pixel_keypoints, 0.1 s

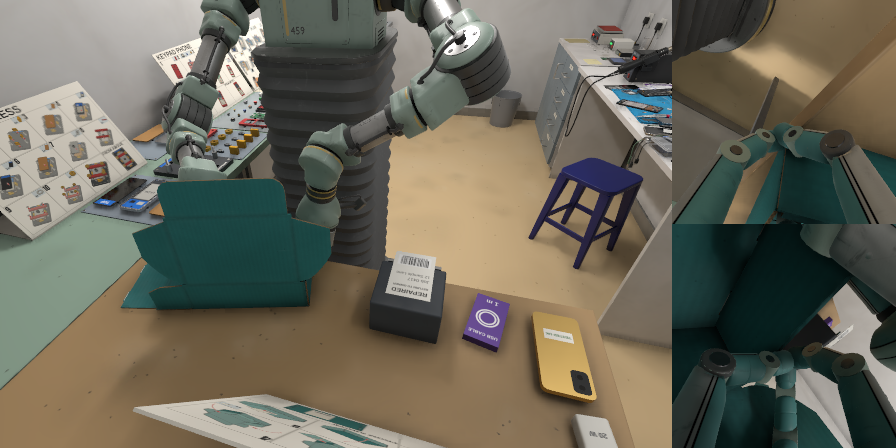R -52 71 694, 78 57 25, 62 -67 -40, 0, tips 0 1 136, 3 8 143, -7 6 142. L -48 53 816, -11 74 66, 73 52 -45, 7, tips 0 -2 143, -7 -8 145, -21 -4 144. Base. Camera 555, -4 -79 -61

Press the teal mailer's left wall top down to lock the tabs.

R422506512465570521479547505t500514489i473480473m526478473 L482473495487545487470525503t500479483i473527465m532511479 B500500500
